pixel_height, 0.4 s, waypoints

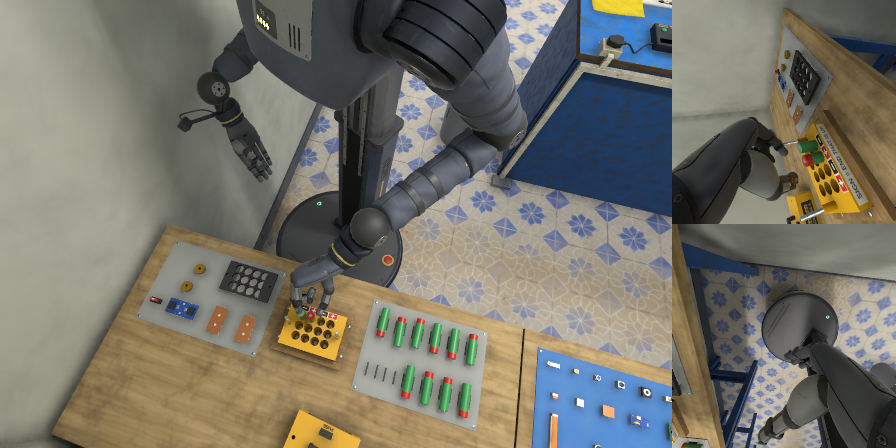R -200 776 527, 62 37 -70, -21 93 31, 96, tips 15 -12 123, 21 106 124, 4 106 125, -13 107 122, -28 104 102. L -62 746 166, -9 69 -72, 99 -1 -13, 14, tips 15 -26 124, 15 -68 126, 6 -43 71, -10 -41 64, -22 -40 58. Base. Camera 847, -1 90 44, 100 1 0

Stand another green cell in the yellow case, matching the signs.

R260171071500500500500 L339317105552504490500t500500500i500501500m500499503r500501502l501500502 B500500500
